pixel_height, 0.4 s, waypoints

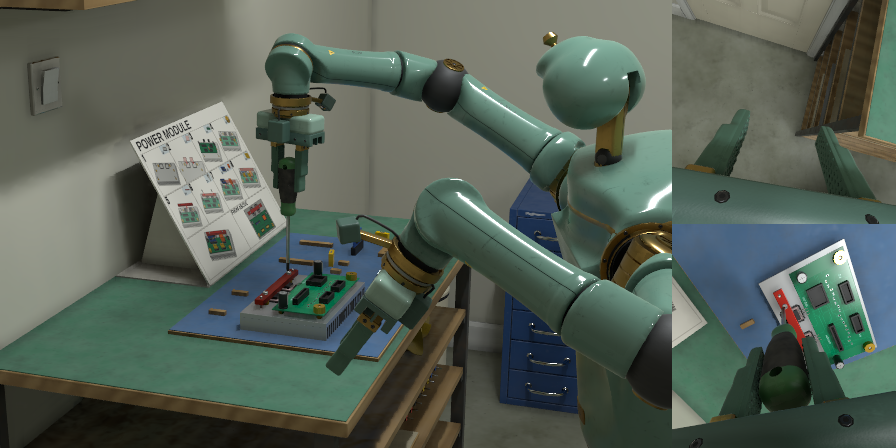R -77 482 1865, -2 100 -2, 85 1 -53, 33. L 15 519 1220, -54 83 13, 24 1 97, 60. Camera 702, 0 29 96, 100 -1 0

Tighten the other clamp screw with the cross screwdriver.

R289184216499561499494 L344350182
